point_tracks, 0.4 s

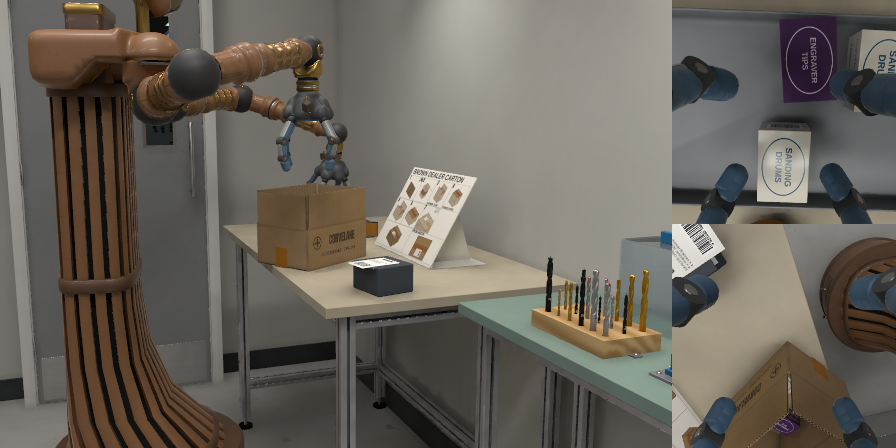R -71 -159 1853, 0 99 16, -71 -11 69, 132, tips 0 -76 179, 75 0 179, 0 76 179, -75 0 179. L -31 -89 2785, -12 88 46, 41 -38 83, 98, tips 0 59 179, 58 0 179, 0 -59 179, -58 0 179. Base. Camera 467, 0 -99 -16
0: (307.2, 114.9, 1.834)
1: (328.2, 163.3, 1.801)
2: (288.0, 160.3, 1.906)
3: (0.000, -0.076, 0.179)
4: (0.075, 0.000, 0.179)
5: (0.000, 0.076, 0.179)
6: (-0.075, 0.000, 0.179)
10: (330.6, 172.1, 2.729)
11: (333.4, 195.0, 2.834)
12: (320.5, 205.7, 2.736)
13: (0.000, 0.059, 0.179)
14: (0.058, 0.000, 0.179)
15: (0.000, -0.059, 0.179)
16: (-0.058, 0.000, 0.179)
base: (0.000, 0.000, 0.000)

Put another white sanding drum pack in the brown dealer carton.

0: (307.1, 114.9, 1.834)
1: (328.2, 163.3, 1.800)
2: (287.8, 160.3, 1.905)
3: (0.000, -0.075, 0.179)
6: (-0.076, 0.000, 0.179)
10: (330.7, 179.9, 2.733)
11: (333.8, 202.6, 2.835)
12: (320.7, 213.1, 2.742)
13: (0.000, 0.056, 0.179)
14: (0.056, 0.000, 0.179)
15: (0.000, -0.057, 0.179)
16: (-0.056, 0.000, 0.179)
